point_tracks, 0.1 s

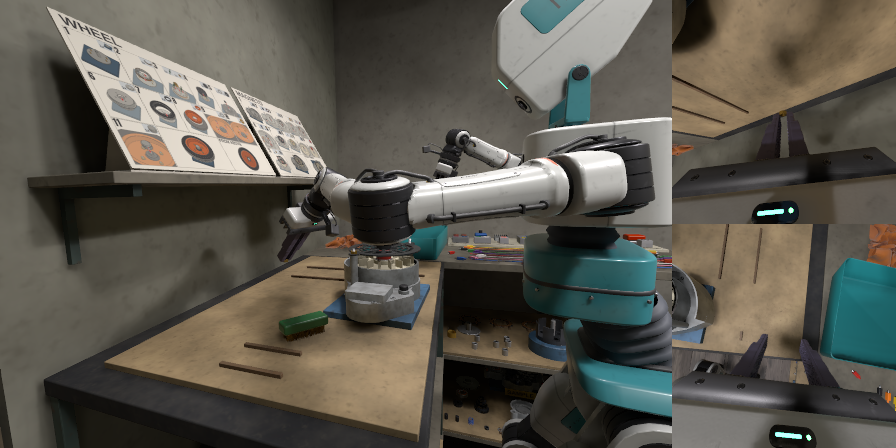R 323 -48 1115, -32 91 25, 37 -12 92, 60. L -137 85 856, -48 68 56, -70 9 -71, 12. Base. Camera 1153, -3 -99 -11
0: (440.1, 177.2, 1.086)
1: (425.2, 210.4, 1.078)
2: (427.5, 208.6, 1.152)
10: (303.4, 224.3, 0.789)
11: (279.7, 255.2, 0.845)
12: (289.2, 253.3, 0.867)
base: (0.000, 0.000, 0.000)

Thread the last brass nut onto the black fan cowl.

0: (440.1, 177.1, 1.086)
1: (425.2, 210.3, 1.079)
2: (427.6, 208.5, 1.152)
10: (315.3, 212.4, 0.769)
11: (296.2, 245.4, 0.835)
12: (302.7, 244.4, 0.847)
